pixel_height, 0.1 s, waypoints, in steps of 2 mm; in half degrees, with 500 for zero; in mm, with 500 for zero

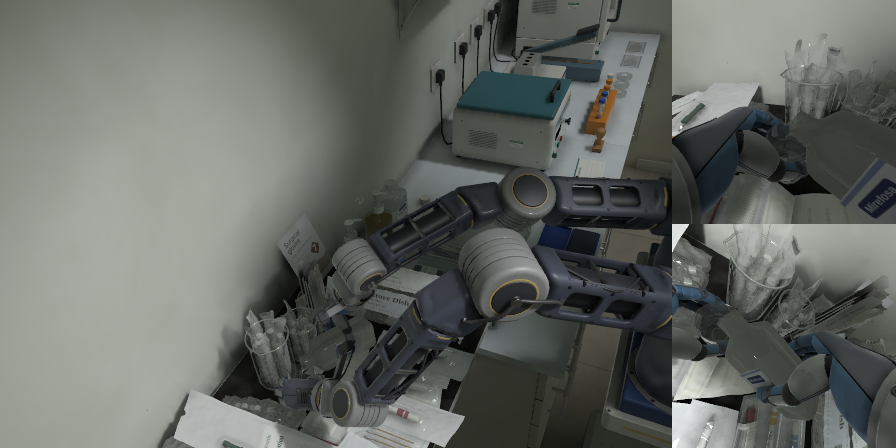R -91 877 744, 9 95 -31, -56 31 77, 50, tips 14 8 105, 18 70 105, 3 70 105, -11 70 103. L -171 916 689, -4 67 74, 100 0 6, 47, tips 13 -10 105, 18 -70 105, 4 -70 106, -11 -67 102. Camera 1791, -7 62 78, 99 12 0

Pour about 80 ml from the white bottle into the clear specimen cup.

R341340457499500501486t500522497i500488499m500492499r500497500 L303379437501500500486t501484498i499507500m500506499r500502500
